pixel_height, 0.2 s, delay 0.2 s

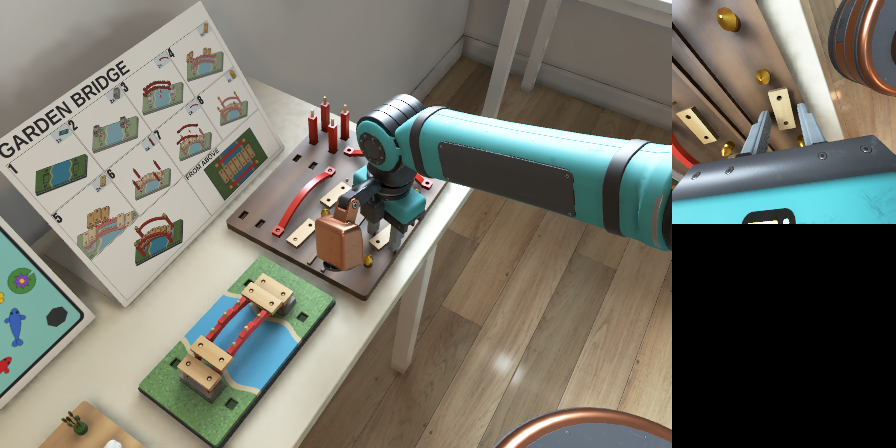R 74 755 571, -1 100 0, 68 0 -73, 38. Camera 786, -1 79 62, 100 1 0

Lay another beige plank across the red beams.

R383232034500500500462
